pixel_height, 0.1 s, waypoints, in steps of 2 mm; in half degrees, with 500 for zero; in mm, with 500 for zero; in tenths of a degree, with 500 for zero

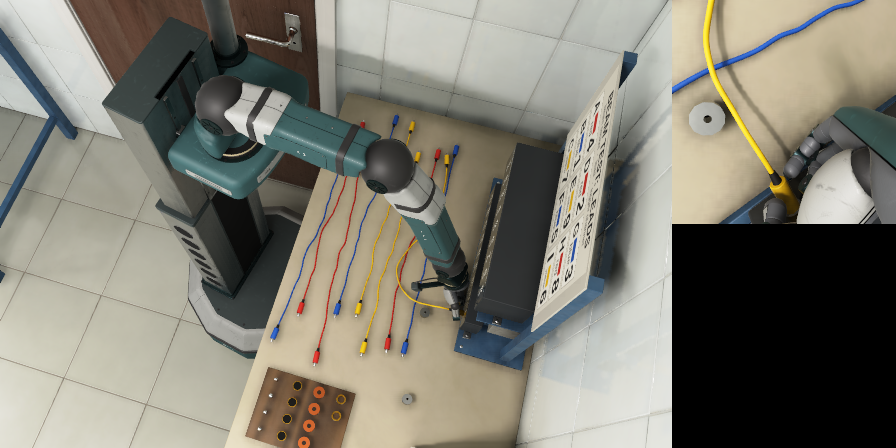R 298 1568 396, 22 67 -71, 21 68 70, 13, tips 18 27 106, 17 67 107, 6 43 73. Base. Camera 2420, 0 93 38, 100 1 0

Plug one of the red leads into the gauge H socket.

R445307442500500500499t500501500i500500500m500500501 B500500500
